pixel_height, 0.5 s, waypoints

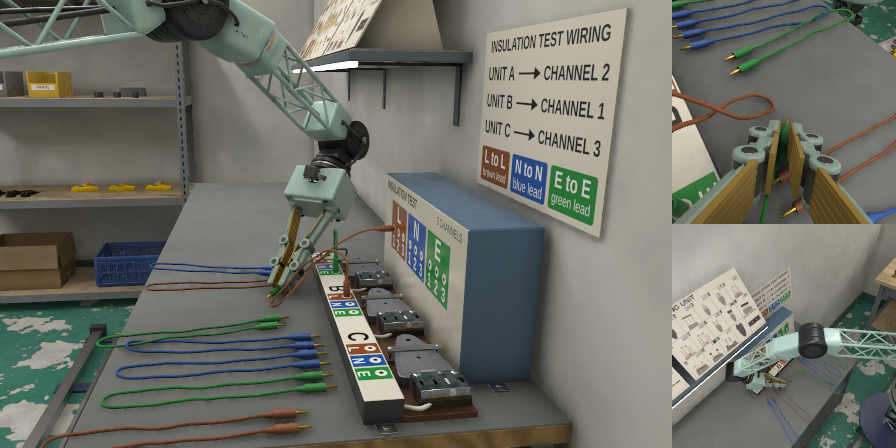R -99 374 1073, -35 72 -61, -86 1 51, 11. Base. Camera 404, 0 24 97, 100 -1 0

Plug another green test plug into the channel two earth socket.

R266243095496432502489 B500500500
